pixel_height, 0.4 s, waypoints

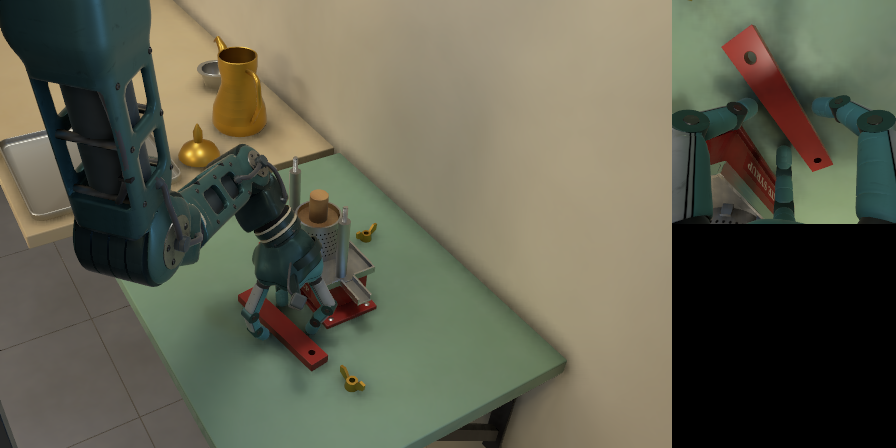R -32 771 750, 0 100 0, -95 0 32, 63, tips 0 -39 152, 35 20 152, -35 20 153. Base. Camera 792, 3 62 78, 100 -5 0

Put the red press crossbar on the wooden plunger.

R285319016500500500486t500508500i494497500m507496500 B500500500
